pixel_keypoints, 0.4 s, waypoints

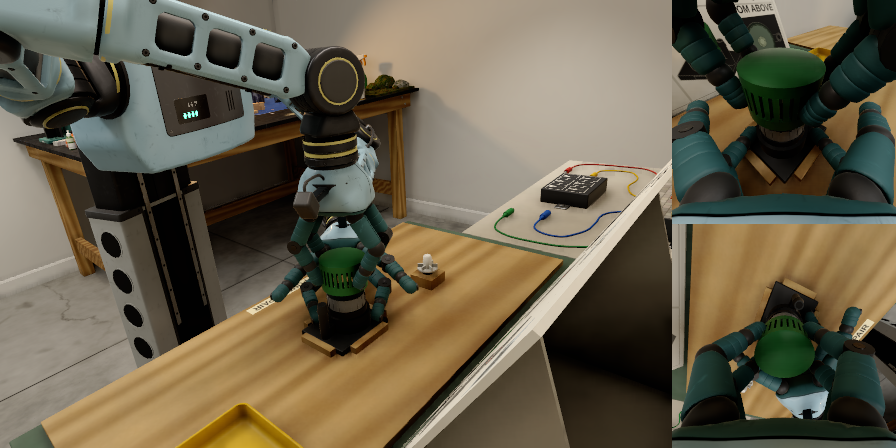R 9 56 547, 10 92 37, -94 -3 34, 36, tips 20 -25 130, 19 27 131, -19 27 131, -19 -26 131. L 12 100 565, -1 64 -77, -99 8 8, 112, tips 19 83 123, 19 -82 123, -19 -38 132, -19 38 130. Base. Camera 346, -10 -92 -37

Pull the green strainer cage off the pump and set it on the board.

R495408489522554495489550486t499534484i500450467m500450468r500549468 L509525501459625502562617503t500500500i500500500m500496501r500502499 B500500500
